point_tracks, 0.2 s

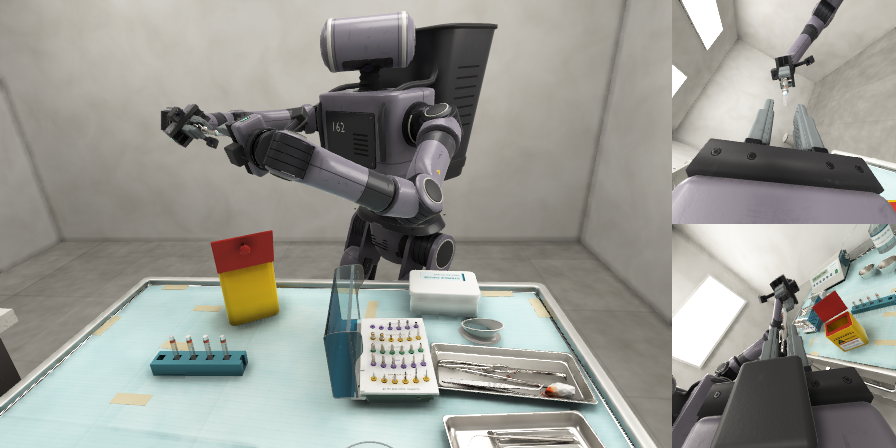R -299 -212 830, 62 28 -73, -58 79 -19, 14. L -201 -164 709, -62 -30 73, 27 78 56, 30. Camera 435, -7 -93 -37
0: (183.5, 123.6, 0.918)
1: (205.6, 122.6, 0.833)
2: (195.8, 133.8, 0.827)
10: (259.5, 146.3, 0.622)
11: (235.2, 148.5, 0.723)
12: (223.9, 124.6, 0.695)

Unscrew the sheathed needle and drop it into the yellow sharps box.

0: (183.6, 123.5, 0.918)
1: (203.7, 124.7, 0.832)
2: (197.9, 131.4, 0.828)
10: (256.9, 145.3, 0.630)
11: (232.0, 145.7, 0.728)
12: (223.7, 126.4, 0.706)
